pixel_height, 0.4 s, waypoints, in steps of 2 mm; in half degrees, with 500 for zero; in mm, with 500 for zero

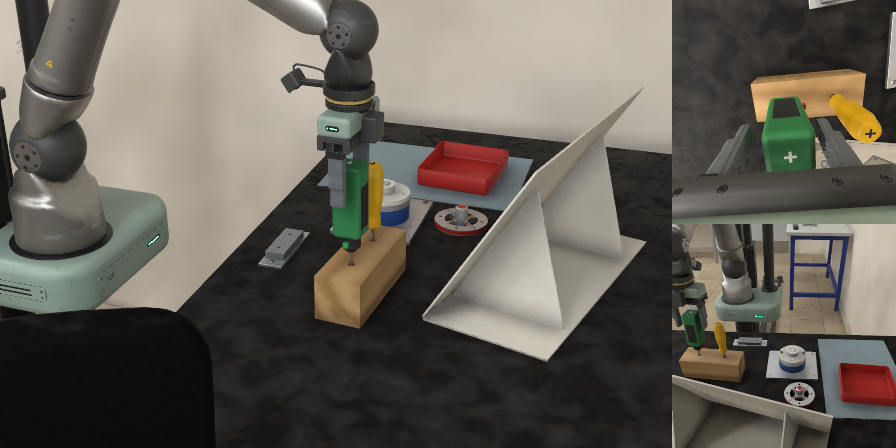R 17 526 1200, 1 100 0, 40 -1 92, 68. Camera 1441, 0 44 90, 100 0 0

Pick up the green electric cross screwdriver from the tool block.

R348195451500500500500
